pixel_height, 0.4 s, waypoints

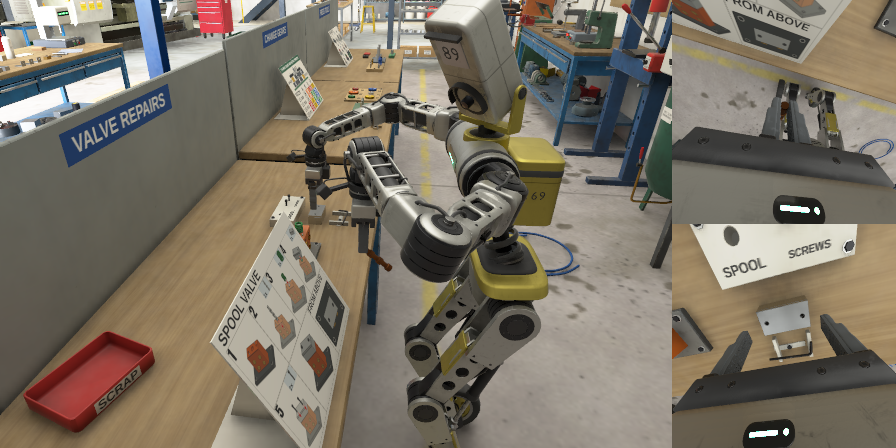R -68 665 1382, 0 100 0, 15 0 99, 96. L 55 526 860, 0 100 0, 10 0 100, 11. Base. Camera 742, 0 48 88, 100 1 0

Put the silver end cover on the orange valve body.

R316202060500500500500 L362244217500500500489 B500500500
